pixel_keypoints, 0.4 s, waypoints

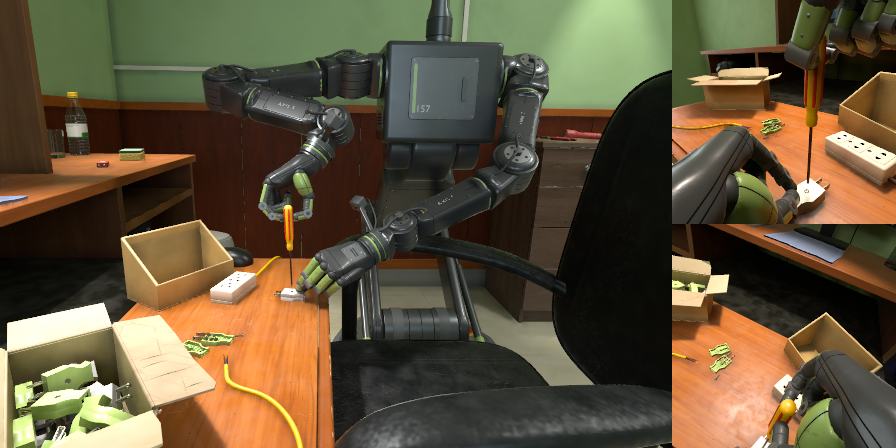R -94 0 783, 4 99 -11, -99 2 -14, 7, tips 17 28 107, 19 55 108, 7 44 66, -10 41 59, -21 40 53. L -63 123 803, -68 67 29, 47 11 87, 0, tips 18 -38 120, 19 -49 124, 6 -45 63, -10 -43 56, -22 -42 51. Camera 342, 1 -97 -24

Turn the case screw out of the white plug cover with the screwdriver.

R448411501454504500443504501t500501499i500497498m500500500r500500500l500500500 L509534500470595500464595500t498502501i501504499m500501501r499500500l500500500
